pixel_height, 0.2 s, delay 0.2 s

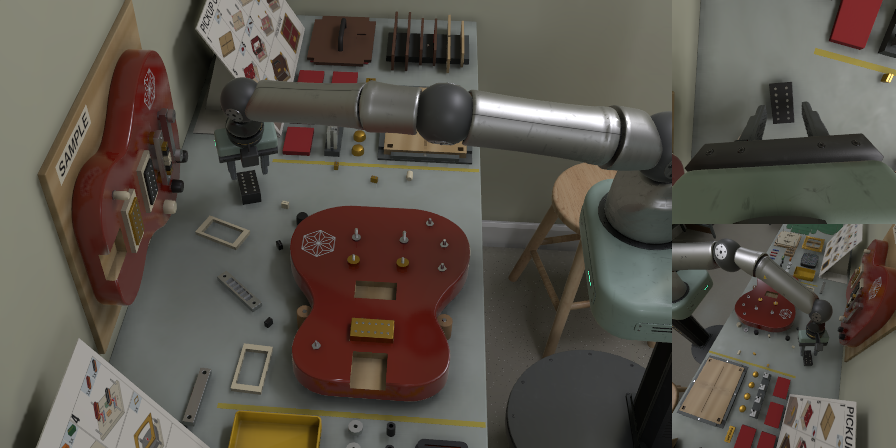R -192 1143 1304, -6 96 27, 97 -1 23, 50. Base. Camera 1207, -1 70 71, 100 2 0

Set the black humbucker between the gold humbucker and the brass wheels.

R246170059500501500500 B500500500
